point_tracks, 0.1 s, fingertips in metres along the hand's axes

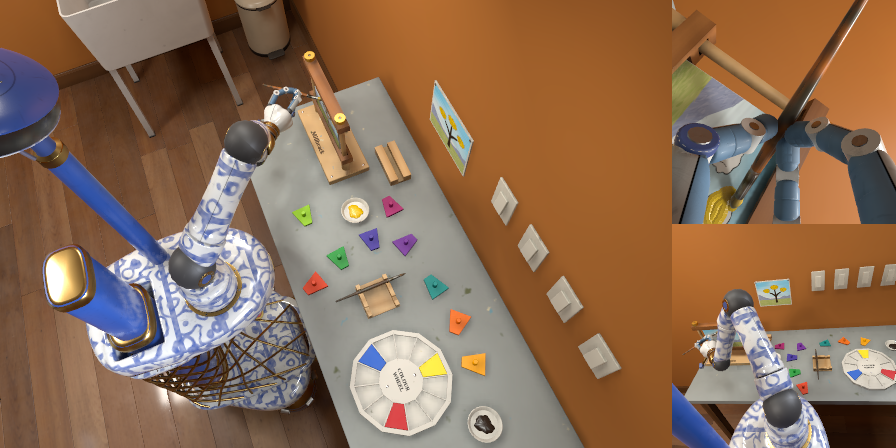R -127 -397 1606, 41 -79 45, -13 -54 -83, 4, tips 0 -14 145, 5 7 143, -5 6 142. Base. Camera 2285, -8 -43 -90
0: (274.9, 120.2, 1.551)
1: (294.0, 95.4, 1.616)
2: (292.5, 89.5, 1.596)
3 thumb: (0.000, -0.014, 0.145)
4 index: (0.005, 0.007, 0.143)
5 middle: (-0.005, 0.006, 0.142)
base: (0.000, 0.000, 0.000)

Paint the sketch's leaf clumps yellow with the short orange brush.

0: (276.2, 122.6, 1.547)
1: (295.4, 97.9, 1.612)
2: (293.7, 91.5, 1.590)
3 thumb: (0.000, 0.006, 0.134)
4 index: (-0.011, -0.007, 0.128)
5 middle: (0.011, -0.007, 0.129)
